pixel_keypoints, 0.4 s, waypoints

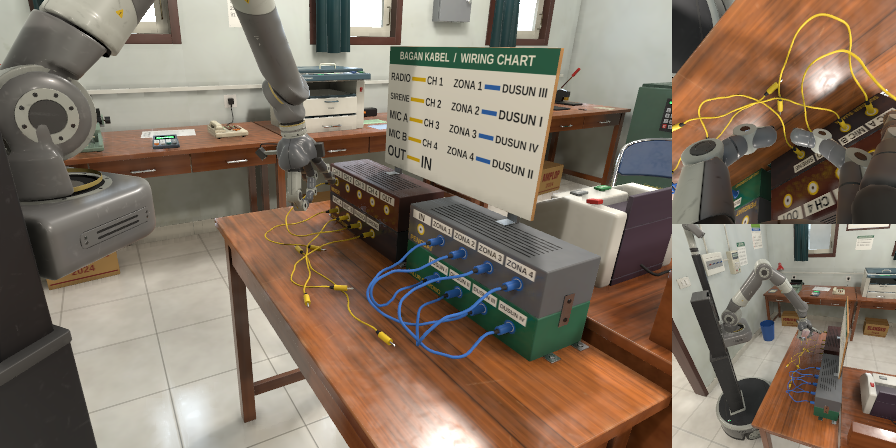R -71 -50 1110, 14 89 43, 26 -46 85, 16, tips 0 -21 158, 30 125 157, 0 18 160, -30 125 157. Base. Camera 494, 0 -93 -37

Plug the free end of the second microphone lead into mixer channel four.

R461430428465508425475502415t500500500i500501499m500500500 B500500500
